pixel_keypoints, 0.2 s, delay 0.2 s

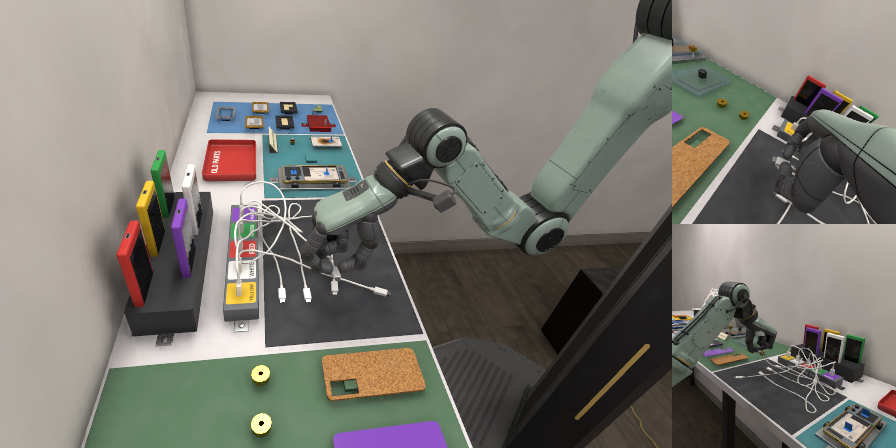R 2 79 642, -12 87 47, -98 -3 -19, 0, tips 22 48 129, 25 74 131, 8 54 76, -14 51 67. Base. Camera 532, 9 -79 -61

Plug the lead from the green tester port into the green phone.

R527558456525654452512654454t503510494i501491495m500500501r500500500 B500500500
